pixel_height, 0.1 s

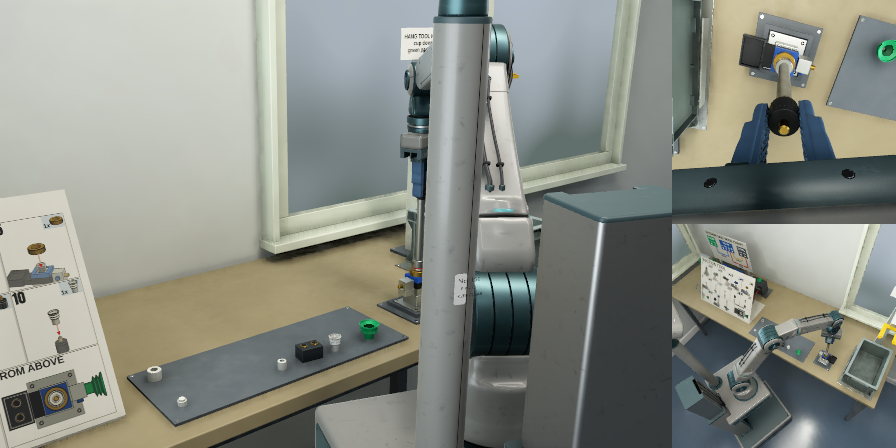R 179 349 1409, 0 100 0, -55 0 -84, 24. Base. Camera 610, 0 29 96, 100 -1 0

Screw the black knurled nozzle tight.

R421188261500557500476 B500500500
